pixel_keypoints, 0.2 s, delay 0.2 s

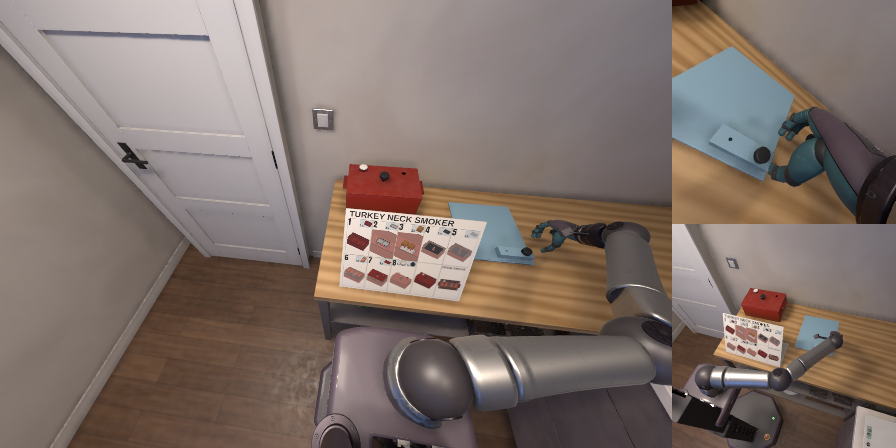R 738 65 808, 0 60 80, 13 -79 60, 48, tips 15 15 125, 24 78 126, 6 78 125, -10 40 66, -21 39 59. Base. Camera 792, 0 -60 -80

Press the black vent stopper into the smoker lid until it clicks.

R733497498709541494700514502t500500500i500501500m500500500r500500499l500500499 B500500500
